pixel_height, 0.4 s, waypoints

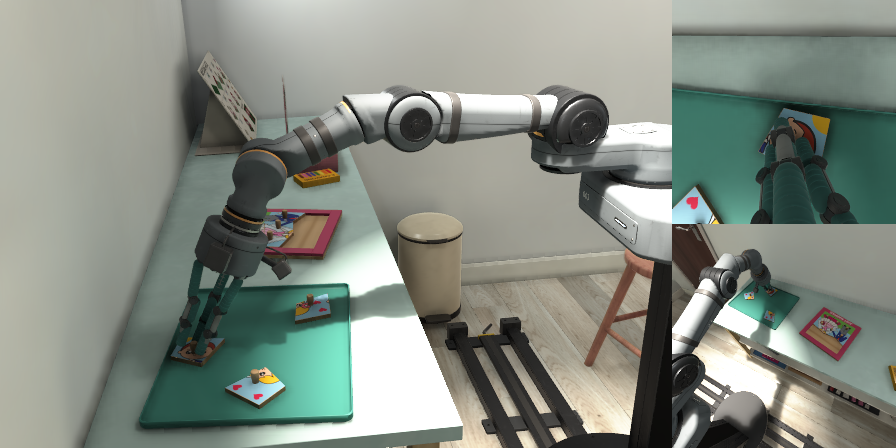R -252 579 947, -43 89 -14, -71 -23 67, 22. Base. Camera 614, -2 38 92, 100 5 0

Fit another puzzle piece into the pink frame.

R192326057
